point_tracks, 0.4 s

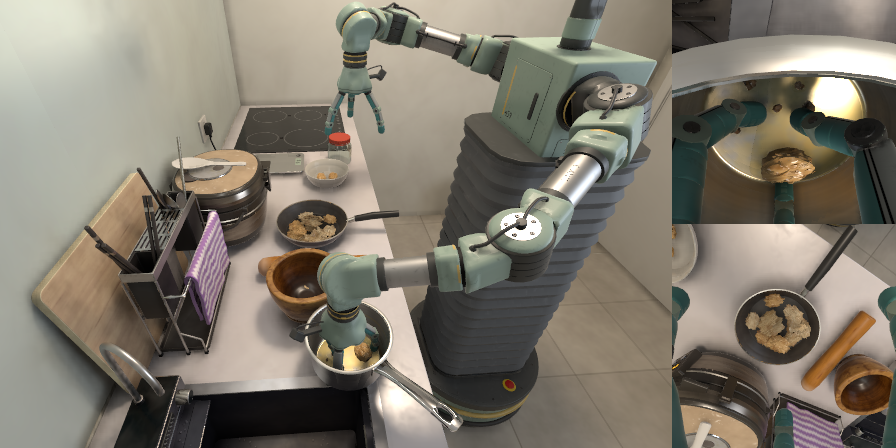R 48 -277 955, 0 79 61, 7 61 -79, 142, tips 0 -82 147, 71 41 147, -71 41 147. L 13 278 730, 0 79 61, -75 -40 52, 57, tips 0 14 146, 21 -12 147, -62 -36 147. Camera 689, 0 -79 -61
0: (353.5, 76.9, 0.882)
1: (349.4, 112.2, 1.019)
2: (355.6, 134.5, 0.891)
3: (0.000, -0.082, 0.147)
4: (0.071, 0.041, 0.147)
5: (-0.071, 0.041, 0.147)
10: (341.9, 319.5, 0.657)
11: (327.7, 344.3, 0.750)
12: (355.5, 366.3, 0.710)
13: (0.000, 0.014, 0.146)
14: (0.021, -0.012, 0.147)
15: (-0.062, -0.036, 0.147)

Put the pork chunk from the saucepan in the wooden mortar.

10: (346.3, 319.6, 0.661)
11: (333.2, 345.5, 0.752)
12: (357.7, 364.6, 0.717)
13: (0.000, 0.021, 0.146)
14: (0.018, -0.010, 0.147)
15: (-0.045, -0.027, 0.147)
